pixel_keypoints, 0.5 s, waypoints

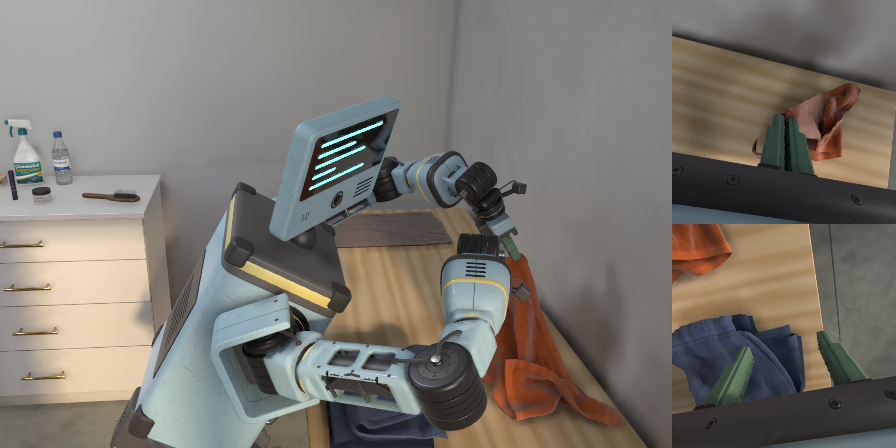R 261 244 1270, 4 93 38, 10 37 -92, 69. L 414 69 1551, 51 77 38, 11 38 -92, 3. Base. Camera 1772, 1 -92 -38

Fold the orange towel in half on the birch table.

R638607500629670502643710498 L642432502670490503668486499 B500500500
